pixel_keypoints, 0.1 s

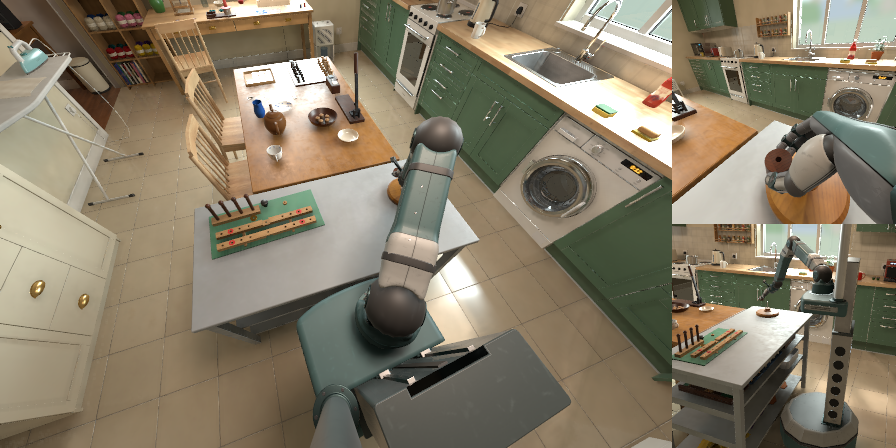R 288 -243 1038, -34 -8 94, 86 -44 27, 33, tips 15 23 124, 21 71 125, 4 71 125. Base. Head -22 57. Camera 907, 0 -54 -84

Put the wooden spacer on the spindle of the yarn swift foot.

R586413498565422501572417496t502520495i499487497m500494498 B500500500 E501500
